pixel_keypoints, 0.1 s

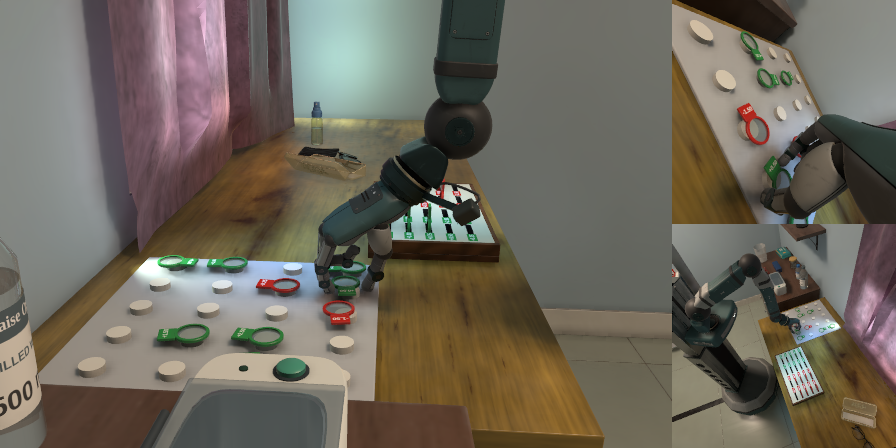R 16 75 793, -6 84 55, -98 5 -19, 20, tips 15 23 124, 15 71 125, 7 43 74. Base. Camera 354, 0 -94 -33

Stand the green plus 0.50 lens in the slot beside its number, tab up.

R536484480529583506500590496t500500500i500500500m500500499
